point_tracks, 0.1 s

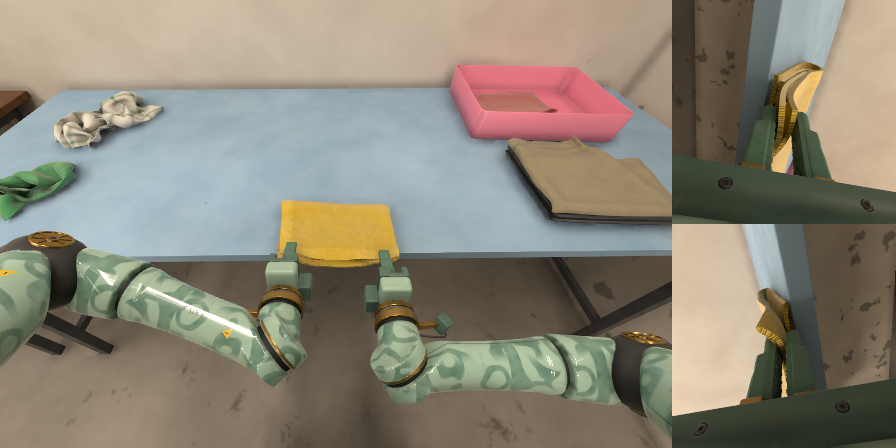R 95 69 553, 0 -62 79, 1 79 62, 6. L -88 57 553, -2 -52 85, 1 -85 -52, 16. Base. Head 0 50. Camera 485, 0 -64 -77
0: (392.6, 310.0, 0.459)
1: (383.6, 253.1, 0.545)
2: (382.3, 262.5, 0.561)
10: (282.3, 297.1, 0.451)
11: (289.9, 244.4, 0.544)
12: (291.2, 259.0, 0.563)
base: (0.000, 0.000, 0.000)
head: (-0.002, 0.872)

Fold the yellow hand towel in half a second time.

0: (392.7, 310.1, 0.459)
1: (383.6, 253.1, 0.545)
2: (382.3, 262.6, 0.562)
10: (282.1, 286.2, 0.443)
11: (290.4, 242.7, 0.548)
12: (291.3, 258.2, 0.561)
